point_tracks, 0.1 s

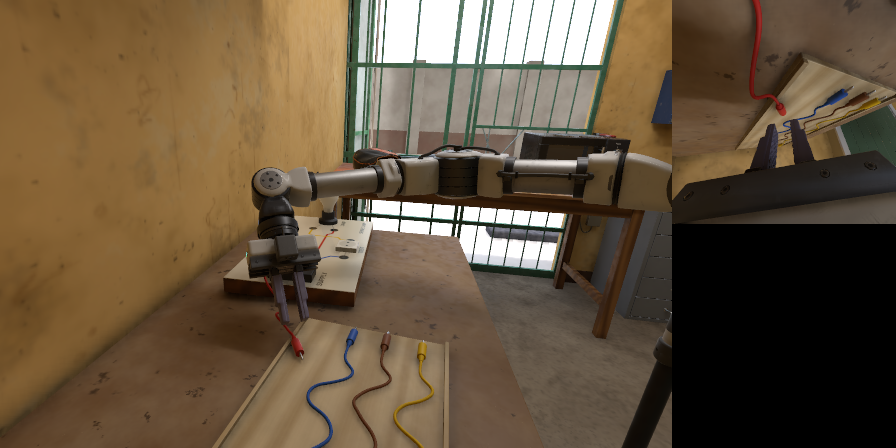R -64 137 546, 24 88 -42, 94 -9 34, 19. Base. Camera 360, 3 -95 -31
0: (279.5, 242.0, 0.596)
1: (280.3, 315.3, 0.539)
2: (305.3, 310.9, 0.553)
base: (0.000, 0.000, 0.000)

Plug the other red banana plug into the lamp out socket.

0: (281.9, 252.4, 0.586)
1: (282.4, 328.8, 0.532)
2: (307.7, 324.0, 0.546)
